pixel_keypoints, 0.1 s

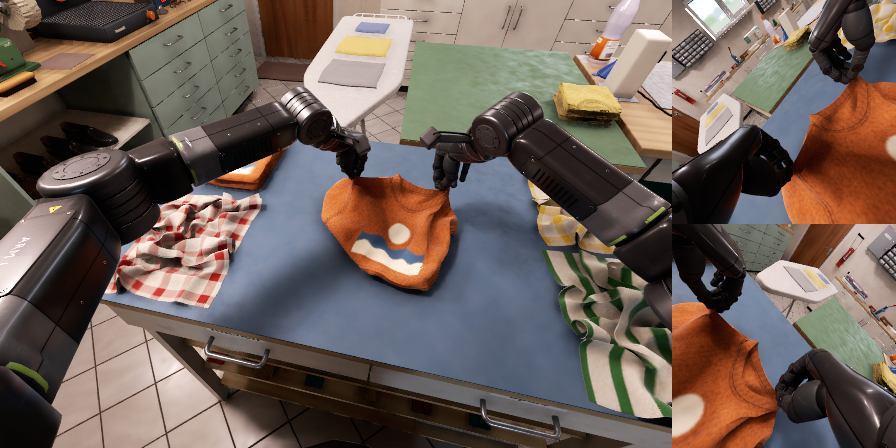R 223 -80 672, 1 70 72, -9 -71 70, 0, tips 15 45 121, 20 54 124, 4 54 124, -13 51 122, -28 53 109. L 37 -112 716, 5 63 78, -62 63 -47, 0, tips 15 -45 123, 21 -57 126, 4 -52 124, -12 -50 122, -28 -52 110. Base. Head 9 46. Camera 1396, -1 -67 -74

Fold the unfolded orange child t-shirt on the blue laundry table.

R619365500607447497603436503t501505498i500496499m500499499r500500500l500500500 L515354500512429498519418502t501491497i499509497m500500500r500501500l500501500 E499500
